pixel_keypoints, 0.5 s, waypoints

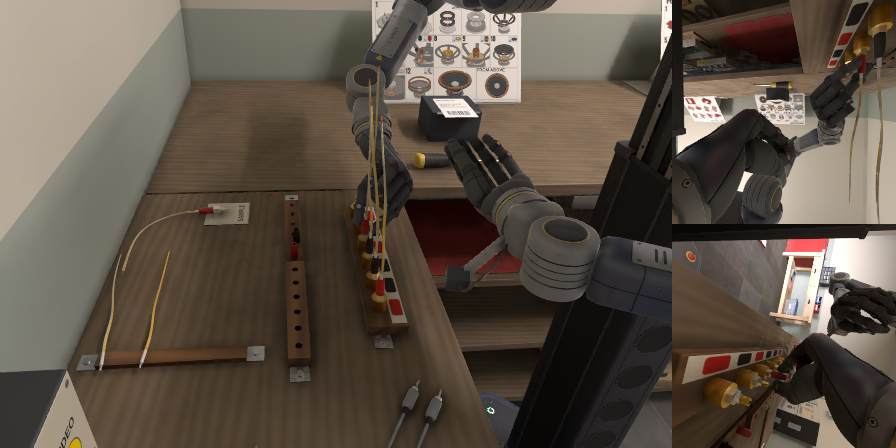R 49 -4 777, -48 86 -20, 82 35 -46, 5, tips 16 32 125, 16 60 126, 7 45 64, -10 42 56, -22 41 51. L 165 -103 696, -44 -82 37, -37 -21 -91, 0, tips 15 -41 123, 22 -51 126, 4 -50 125, -12 -51 122, -27 -53 109. Base. Camera 493, 3 -83 -56

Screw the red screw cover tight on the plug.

R507391508519497486536493513t500498500i500502500m499499507r500498508l501498504 L665493500615384500618391500t500498499i499503499m500501500r500500500l500500500 B500500500
